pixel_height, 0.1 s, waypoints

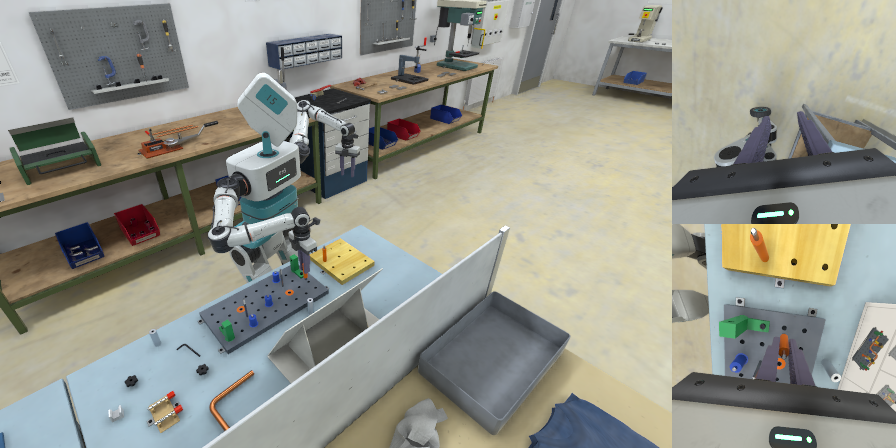R -147 1041 1215, 1 100 0, 64 0 -77, 17. L 50 964 1939, 0 100 0, 91 0 -41, 50. Base. Camera 1147, -1 56 83, 100 2 0

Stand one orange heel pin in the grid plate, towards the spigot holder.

R291276099499499500483 L346173183500501500500 B500500500
